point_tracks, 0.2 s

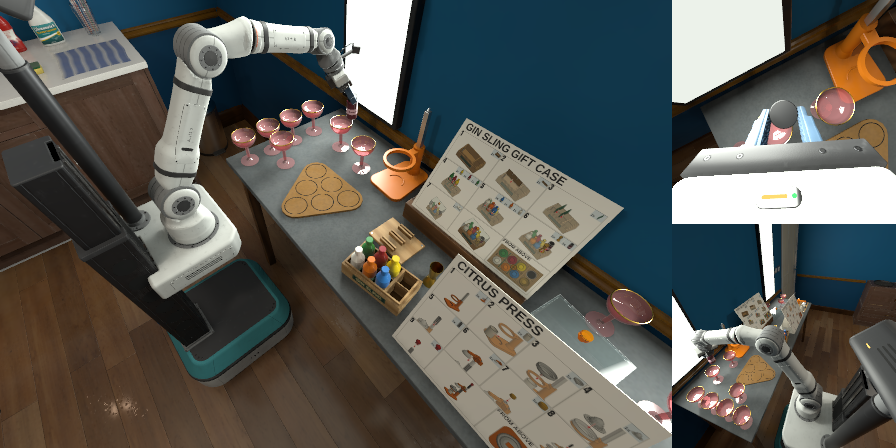R 55 -452 1135, 46 44 77, 26 76 -59, 37. Base. Camera 857, 0 -62 -79
0: (334.9, 68.4, 1.042)
1: (348.1, 91.7, 1.152)
2: (352.8, 100.2, 1.118)
base: (0.000, 0.000, 0.000)

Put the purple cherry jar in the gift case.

0: (338.7, 76.5, 1.011)
1: (353.1, 101.0, 1.115)
2: (356.2, 108.6, 1.087)
base: (0.000, 0.000, 0.001)
